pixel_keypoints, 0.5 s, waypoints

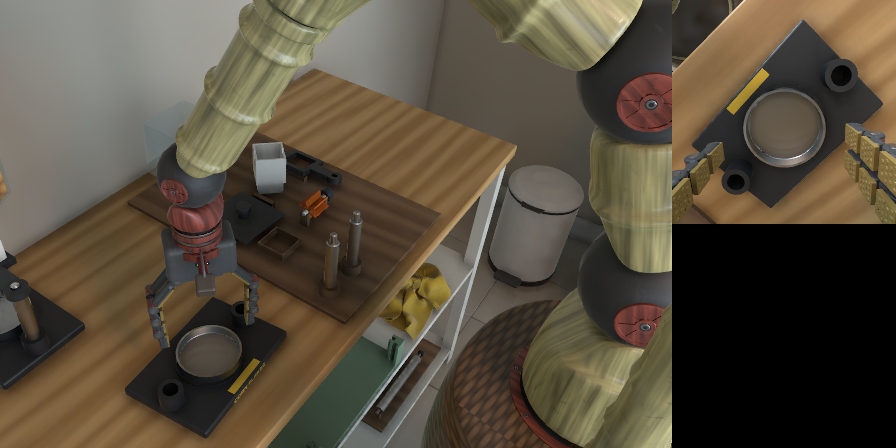R -191 149 973, -6 76 65, -95 15 -26, 114. Camera 1674, 6 -76 -65

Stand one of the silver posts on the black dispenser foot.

R410474497443557494382578500
